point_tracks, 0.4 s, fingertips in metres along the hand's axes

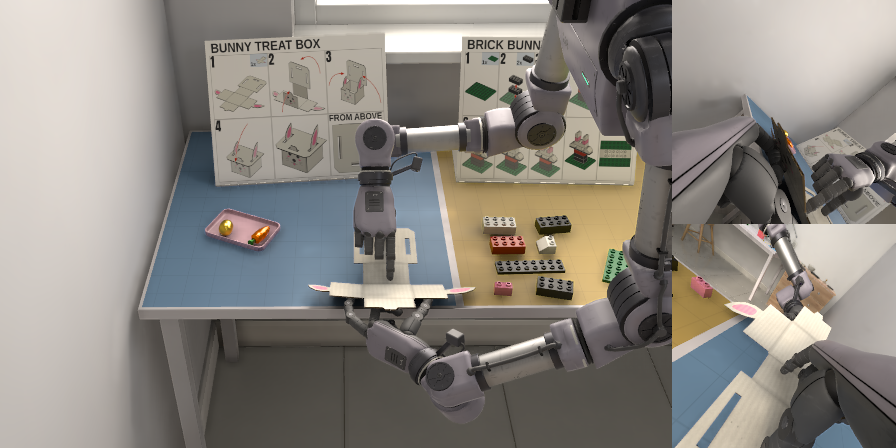R 90 61 1502, 1 80 60, 0 60 -80, 68, tips 15 -12 123, 25 98 126, 5 44 74, -11 40 66, -27 38 60. L 91 133 1376, 2 -61 79, 100 6 3, 79, tips 15 23 119, 20 -31 83, 5 -111 124, -11 -33 67, -26 -32 62. Base. Camera 985, -1 -79 -61
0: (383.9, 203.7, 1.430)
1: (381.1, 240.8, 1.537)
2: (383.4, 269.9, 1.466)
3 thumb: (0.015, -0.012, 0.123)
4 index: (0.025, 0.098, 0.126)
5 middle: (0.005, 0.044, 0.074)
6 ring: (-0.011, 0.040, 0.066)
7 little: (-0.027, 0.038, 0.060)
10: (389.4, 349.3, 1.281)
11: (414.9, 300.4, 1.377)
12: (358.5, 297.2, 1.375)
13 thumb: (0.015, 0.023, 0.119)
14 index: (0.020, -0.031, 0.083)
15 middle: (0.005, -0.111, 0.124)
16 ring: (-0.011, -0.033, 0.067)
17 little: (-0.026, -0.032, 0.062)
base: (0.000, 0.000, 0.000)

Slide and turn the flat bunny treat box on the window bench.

0: (384.4, 205.4, 1.433)
1: (381.8, 244.2, 1.534)
2: (383.7, 268.6, 1.476)
3 thumb: (0.015, -0.008, 0.125)
4 index: (0.024, 0.093, 0.127)
5 middle: (0.005, 0.043, 0.075)
7 little: (-0.027, 0.037, 0.060)
10: (389.5, 312.5, 1.287)
11: (414.9, 266.1, 1.383)
12: (358.6, 262.8, 1.381)
14 index: (0.020, -0.031, 0.084)
15 middle: (0.005, -0.112, 0.125)
16 ring: (-0.010, -0.033, 0.067)
17 little: (-0.025, -0.032, 0.063)
